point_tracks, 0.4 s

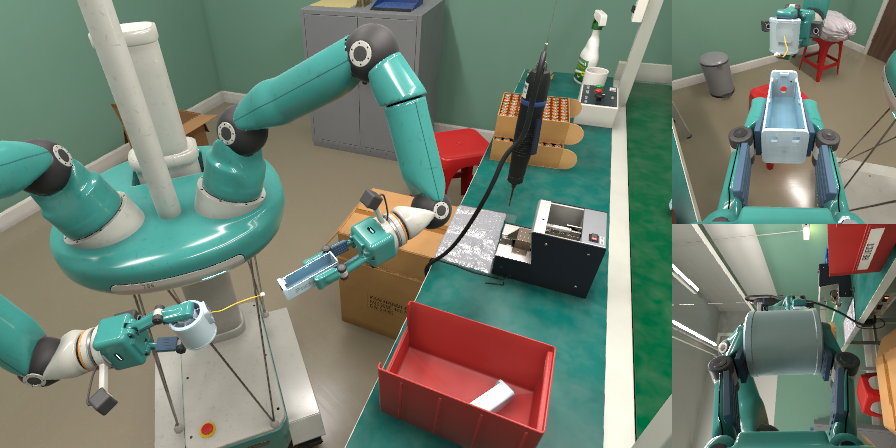R -215 151 654, 97 -24 -1, 19 73 66, 52. L -30 79 723, -86 46 -24, -47 -52 71, 29. Camera 696, -5 -79 -61
0: (115.2, 342.6, 0.655)
1: (182.0, 309.0, 0.630)
2: (201.5, 336.8, 0.678)
10: (377.4, 237.3, 0.751)
11: (310.8, 262.2, 0.740)
12: (323.8, 279.7, 0.706)

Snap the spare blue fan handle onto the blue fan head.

0: (115.2, 342.4, 0.655)
1: (183.4, 310.7, 0.633)
2: (200.4, 334.8, 0.675)
10: (377.7, 234.1, 0.686)
11: (308.7, 265.1, 0.694)
12: (312.2, 273.8, 0.679)
